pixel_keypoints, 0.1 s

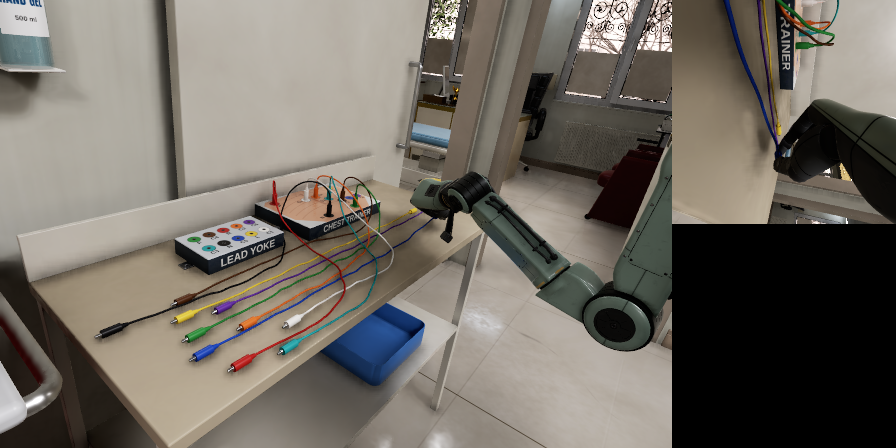R 274 -28 1105, 41 32 85, -75 -42 52, 0, tips 17 41 149, 22 67 151, 8 53 79, -13 49 70. Base. Camera 424, 9 -91 -40

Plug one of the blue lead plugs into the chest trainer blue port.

R598437516607471512601468512t503510497i501490496m500501497r500501498 B500500500
